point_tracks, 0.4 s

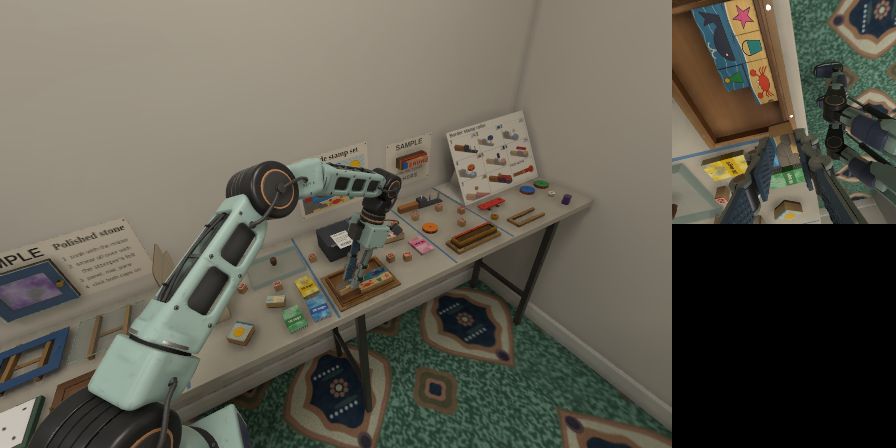R 46 150 863, -26 89 38, 47 46 -75, 27. Base. Camera 1519, -11 -81 -58
0: (363.6, 239.4, 0.818)
1: (347.1, 271.6, 0.881)
2: (355.5, 281.3, 0.846)
base: (0.000, 0.000, 0.000)

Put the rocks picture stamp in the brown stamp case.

0: (366.9, 240.2, 0.832)
1: (350.8, 271.4, 0.896)
2: (357.5, 280.2, 0.865)
